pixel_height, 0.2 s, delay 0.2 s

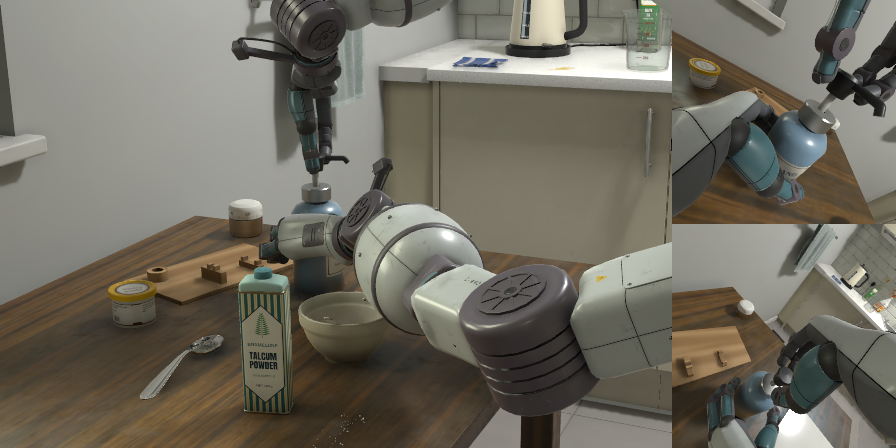R -43 371 1620, 4 100 2, 10 -2 99, 36, tips 22 31 153, 33 88 154, 9 86 154. L -43 517 1621, 9 49 87, 99 -1 -10, 90, tips 21 -2 153, 30 -112 155, 6 -113 155. Base. Camera 585, -1 28 96, 100 3 0

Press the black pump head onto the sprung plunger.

R313132250500500500512t500493500i500506500m500506500 L314242084500500500514t500506500i500492500m500493500 B500500500
